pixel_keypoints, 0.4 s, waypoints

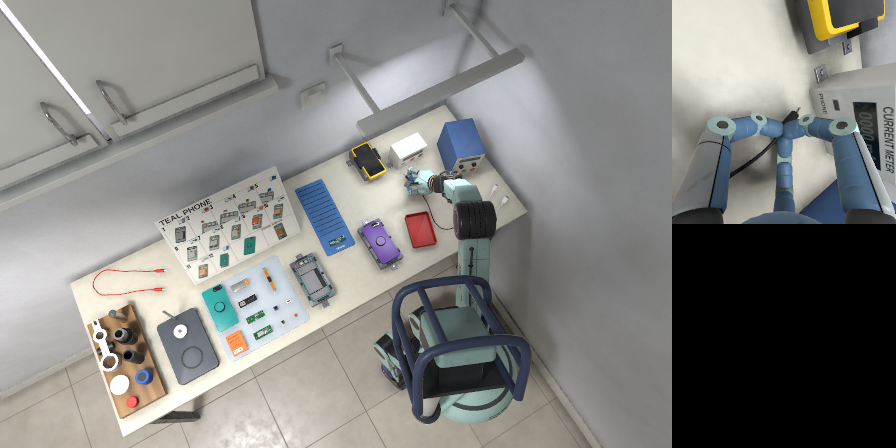R 288 -170 1786, -41 -16 90, 41 -91 3, 2, tips 0 -10 132, 6 3 130, -9 6 132. Base. Camera 1596, 1 -38 -92

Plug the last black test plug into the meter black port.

R592433487573431488574427488t500502499i499500500m502498498 B500500500
